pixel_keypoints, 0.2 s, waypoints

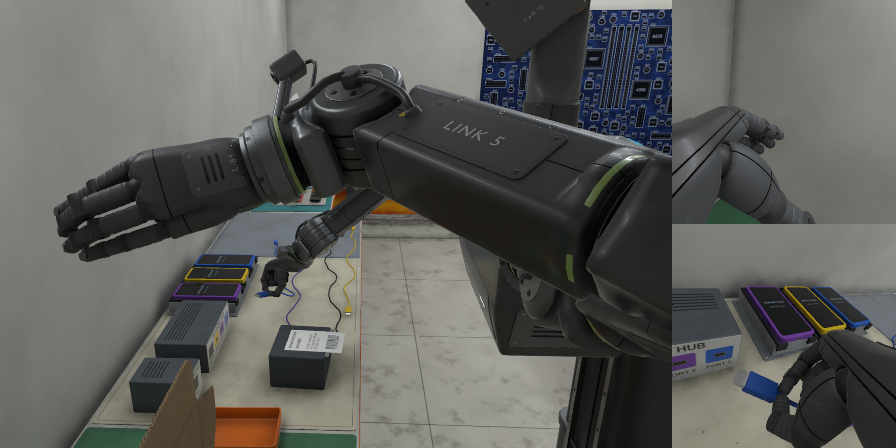R -157 168 1275, -29 95 11, -60 -27 75, 0, tips 14 32 90, 16 44 92, 6 38 52, -8 36 47, -18 35 43. L -164 -10 438, -67 37 64, 67 -7 74, 81, tips 13 10 103, 18 -89 104, 3 -89 105, -11 -90 102, -24 -88 86. Base. Camera 681, -1 -94 -34

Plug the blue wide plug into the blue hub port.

R436542497427617501423610507t502510495i502492496m500500500r500499501l500500500 L374376501350476501232486501 B500500500
